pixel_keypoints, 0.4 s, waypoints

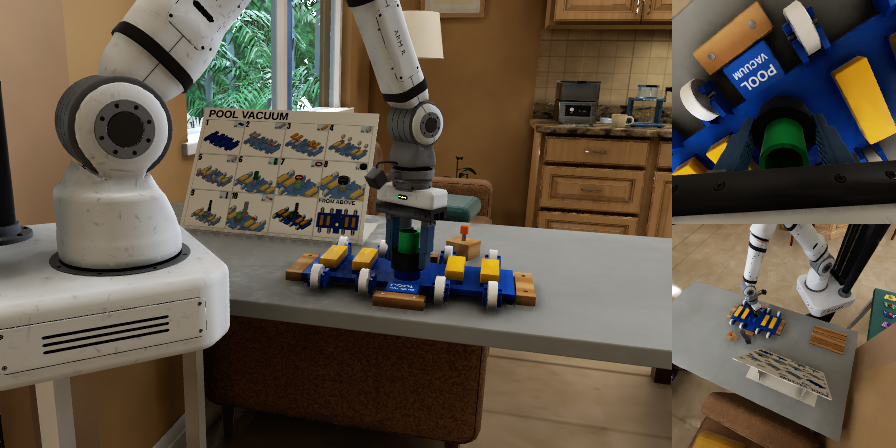R 122 56 1006, -2 97 24, -74 -18 65, 54. Base. Camera 1169, 2 -97 -24

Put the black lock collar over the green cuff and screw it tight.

R574444500593556495549540505 B500500500
